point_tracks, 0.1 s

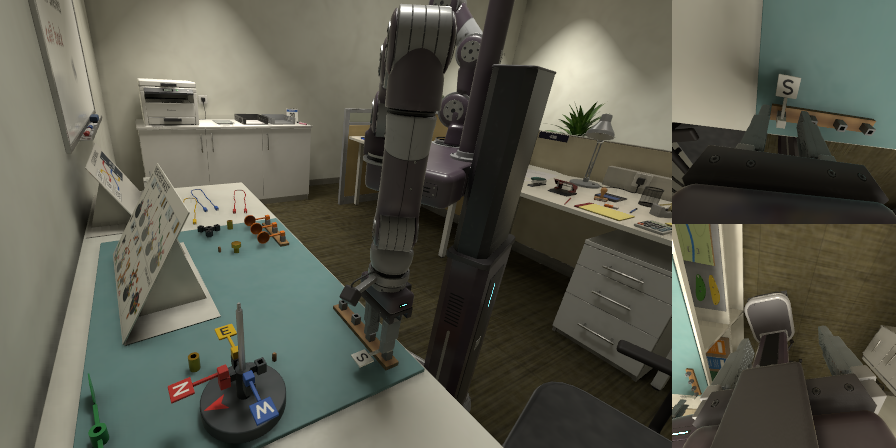R 173 -266 1245, -6 92 39, 65 -26 72, 94. L 82 212 643, -6 91 42, -48 -40 78, 40. Base. Camera 528, 6 -92 -39
0: (386.2, 116.4, 1.197)
1: (373.4, 152.3, 1.204)
2: (390.4, 148.8, 1.285)
10: (386.0, 282.3, 0.592)
11: (369.3, 325.0, 0.666)
12: (387.7, 345.7, 0.620)
base: (0.000, 0.000, 0.000)

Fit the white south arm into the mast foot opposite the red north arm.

0: (386.1, 116.4, 1.197)
1: (373.4, 152.3, 1.204)
2: (390.4, 148.8, 1.285)
10: (385.5, 284.5, 0.594)
11: (369.1, 326.8, 0.668)
12: (387.4, 347.5, 0.622)
